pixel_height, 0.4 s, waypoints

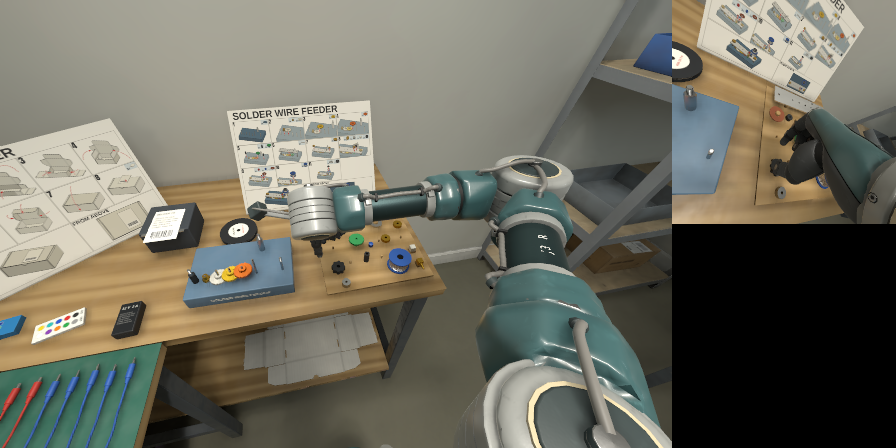R -34 459 400, 0 100 1, 17 0 98, 14, tips 15 27 124, 15 67 126, 6 44 74, -10 40 66, -22 39 60. Base. Head -31 44. Camera 552, 0 70 72, 100 0 0

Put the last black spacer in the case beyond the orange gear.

R367247057500500500499t500500500i500500500m500500500r500500500l500500500 B500500500 E500500
